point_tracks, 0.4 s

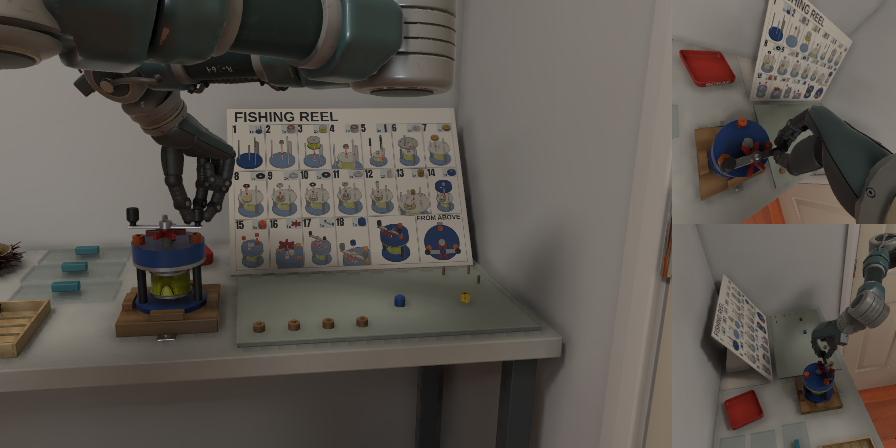R -186 -17 852, -1 97 26, 58 -21 79, 7, tips 15 35 124, 23 55 125, 6 59 126, -10 40 59, -21 40 54. Base. Camera 361, 1 -97 -26
0: (190.1, 119.6, 0.821)
1: (187.1, 212.5, 0.841)
2: (202.4, 208.6, 0.863)
3: (0.015, 0.035, 0.124)
4: (0.023, 0.055, 0.125)
5: (0.006, 0.059, 0.126)
6: (-0.010, 0.040, 0.059)
7: (-0.021, 0.040, 0.054)
base: (0.000, 0.000, 0.000)

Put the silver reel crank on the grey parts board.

0: (190.0, 113.3, 0.819)
1: (189.1, 206.0, 0.842)
2: (200.4, 203.2, 0.858)
3: (0.017, 0.046, 0.120)
4: (0.022, 0.051, 0.124)
5: (0.006, 0.052, 0.123)
6: (-0.010, 0.041, 0.057)
7: (-0.021, 0.042, 0.052)
